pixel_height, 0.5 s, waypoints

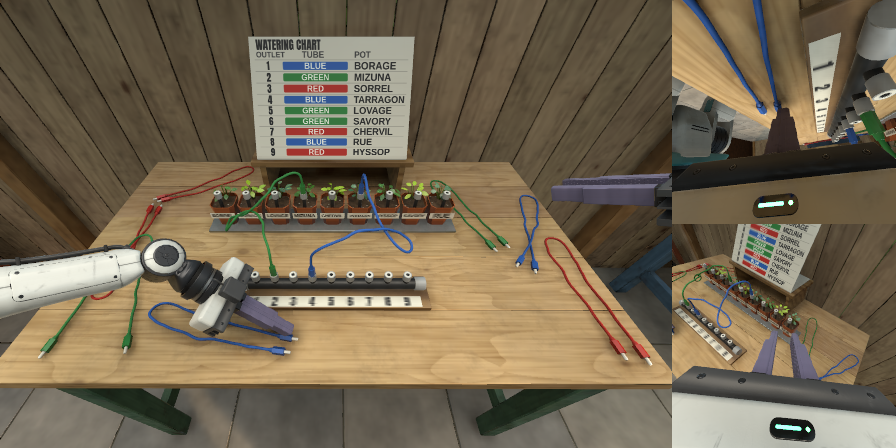R 380 287 363, -45 56 70, 84 0 54, 24. L -102 546 246, 71 69 -13, 19 -1 98, 0. Base. Head 0 45. Camera 574, 0 71 70, 100 0 0

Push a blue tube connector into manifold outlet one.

R565188287500500500500 L268320059499501503554 B499500500 E498500
